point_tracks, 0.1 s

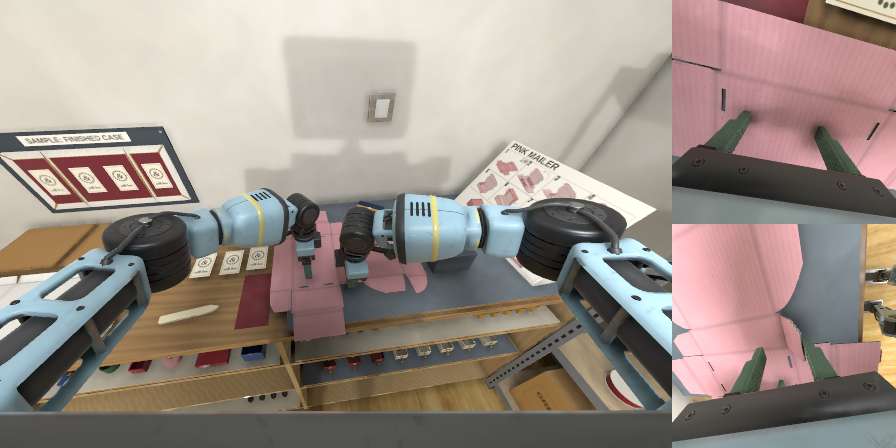R 39 136 616, -3 60 80, 13 80 -59, 52. L -88 121 708, 0 75 66, -13 -65 75, 90. Base. Head 0 41. Camera 584, 0 -75 -66
0: (353.3, 250.6, 0.520)
1: (346.9, 260.5, 0.637)
2: (351.3, 284.9, 0.595)
10: (303.7, 234.0, 0.629)
11: (306.4, 248.5, 0.749)
12: (307.8, 275.7, 0.667)
base: (0.000, 0.000, 0.000)
head: (-0.002, 0.720)

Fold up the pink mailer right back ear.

0: (352.1, 242.0, 0.527)
1: (346.1, 252.0, 0.645)
2: (349.4, 272.6, 0.612)
10: (303.9, 235.9, 0.633)
11: (306.5, 249.8, 0.753)
12: (307.9, 277.2, 0.672)
